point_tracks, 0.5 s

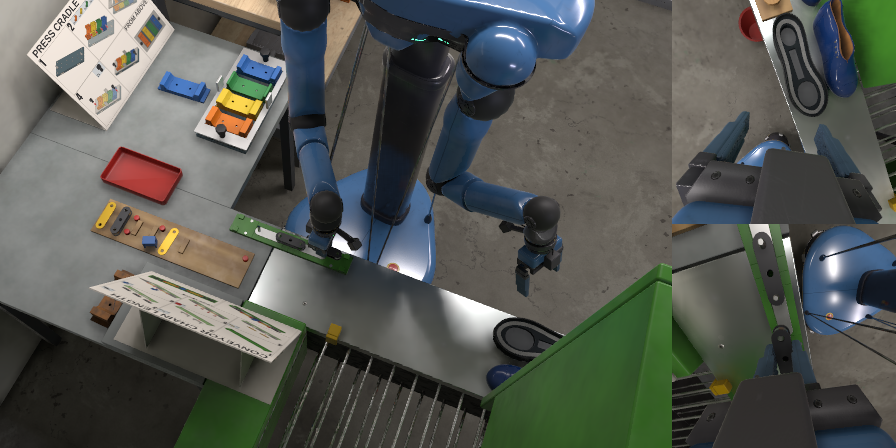R -31 60 1647, -4 44 89, 42 -81 42, 24. L 480 127 1507, 20 67 72, -79 54 -29, 94. Base. Camera 1589, 4 -43 -90
0: (324.2, 225.9, 1.539)
1: (319.5, 253.2, 1.638)
2: (326.7, 239.3, 1.656)
10: (539.1, 243.8, 1.420)
11: (520.5, 290.1, 1.490)
12: (554.1, 262.9, 1.523)
base: (0.000, 0.000, 0.000)

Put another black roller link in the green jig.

0: (331.4, 229.5, 1.547)
1: (328.6, 252.3, 1.651)
2: (331.5, 245.8, 1.660)
10: (539.1, 243.8, 1.420)
11: (520.5, 290.1, 1.490)
12: (554.0, 262.9, 1.523)
